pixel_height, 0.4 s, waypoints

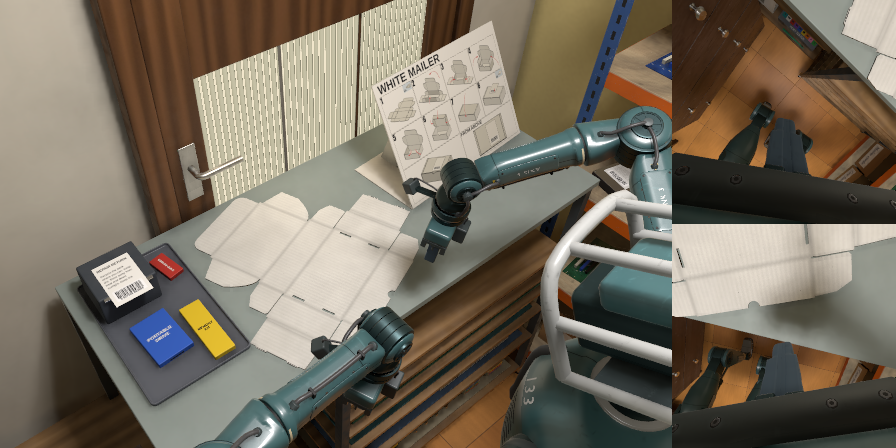R 192 951 844, -13 99 6, 42 0 91, 0. L 47 952 530, -12 99 7, 42 -1 91, 0. Base. Camera 1059, 0 72 70, 100 -1 0

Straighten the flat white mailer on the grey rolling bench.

R430253108500500500501 L361399106500500500500 B599459476
